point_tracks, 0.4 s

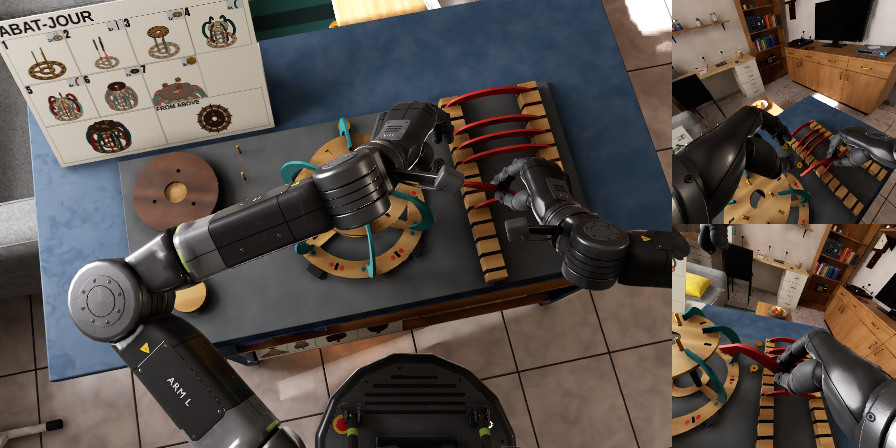R 261 -54 1000, -34 7 94, 12 -99 11, 0, tips 15 39 125, 24 54 126, 6 56 125, -10 42 57, -22 41 51. L 141 -101 868, 49 19 85, -15 98 -14, 20, tips 15 -29 124, 23 -64 126, 6 -64 125, -10 -40 66, -21 -39 60. Base. Camera 1165, -1 -27 -96
0: (551.7, 178.6, 0.888)
1: (500.7, 194.9, 0.999)
2: (501.9, 182.3, 1.002)
3: (0.015, 0.039, 0.125)
4: (0.024, 0.054, 0.126)
5: (0.006, 0.056, 0.125)
6: (-0.010, 0.042, 0.057)
7: (-0.022, 0.041, 0.051)
10: (403.7, 119.4, 0.766)
11: (437.0, 162.8, 0.865)
12: (440.7, 134.4, 0.871)
13: (0.015, -0.029, 0.124)
14: (0.023, -0.064, 0.126)
15: (0.006, -0.064, 0.125)
16: (-0.010, -0.040, 0.066)
17: (-0.021, -0.039, 0.060)
base: (0.000, 0.000, 0.000)

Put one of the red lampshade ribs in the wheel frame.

0: (547.0, 185.8, 0.880)
1: (476.8, 193.5, 0.973)
2: (479.9, 181.3, 0.977)
3: (0.018, 0.054, 0.120)
4: (0.022, 0.045, 0.123)
5: (0.006, 0.049, 0.122)
6: (-0.011, 0.042, 0.056)
7: (-0.021, 0.041, 0.051)
10: (415.1, 133.7, 0.797)
11: (445.9, 174.1, 0.897)
12: (449.4, 146.6, 0.902)
17: (-0.021, -0.039, 0.059)
